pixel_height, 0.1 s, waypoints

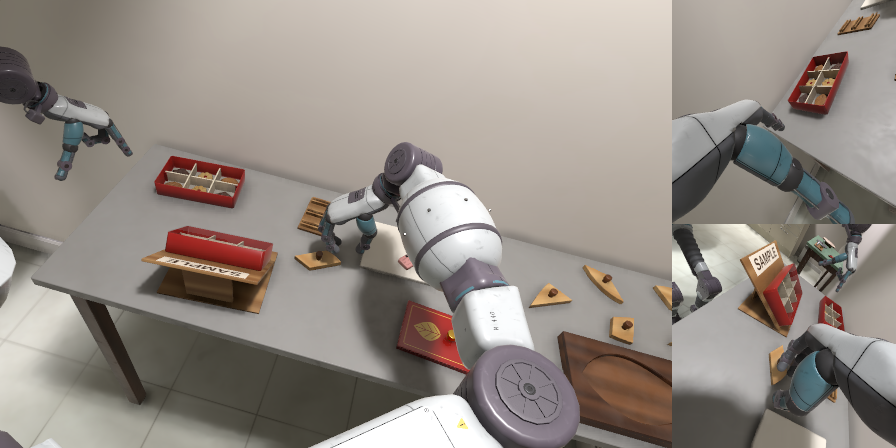R 133 719 618, 15 99 -2, -96 15 22, 34, tips 22 31 153, 34 85 154, 9 86 154. L -488 723 830, -5 100 -5, -70 -7 -71, 105, tips 70 38 134, 34 -130 154, 8 -44 91. Base. Camera 802, 11 72 68, 99 -14 0

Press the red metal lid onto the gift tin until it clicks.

R366257082502495502499t500500500i500500500m500500500 L095155080500501500499t500501499i499500500m500500500 B500500500
